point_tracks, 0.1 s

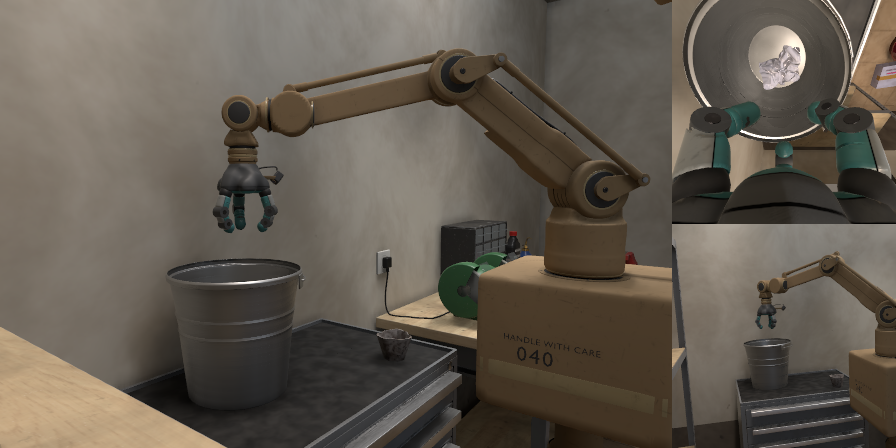R -189 -3 982, 0 100 9, 37 8 -92, 56, tips 0 -39 119, 33 19 120, -33 19 119. Camera 445, 0 -100 -9
0: (241.8, 162.7, 0.971)
1: (239.5, 220.0, 1.017)
2: (246.8, 222.9, 0.947)
3: (0.000, -0.039, 0.119)
4: (0.033, 0.019, 0.120)
5: (-0.033, 0.019, 0.119)

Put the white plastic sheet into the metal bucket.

0: (249.3, 156.5, 0.970)
1: (246.8, 214.1, 1.016)
2: (254.7, 216.6, 0.945)
4: (0.034, 0.020, 0.120)
